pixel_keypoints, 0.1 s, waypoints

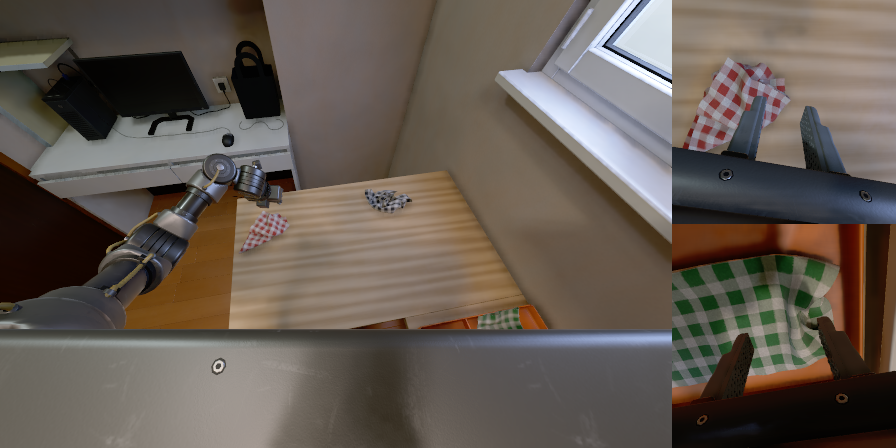R 590 470 627, 0 53 85, 19 83 -52, 60. L -230 -85 819, 2 14 99, 100 6 -3, 33. Base. Head 0 58. Camera 844, 0 -53 -85

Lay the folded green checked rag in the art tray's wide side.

R747753500699723497716769504 L425450500444465500429463500 B500500500 E497500
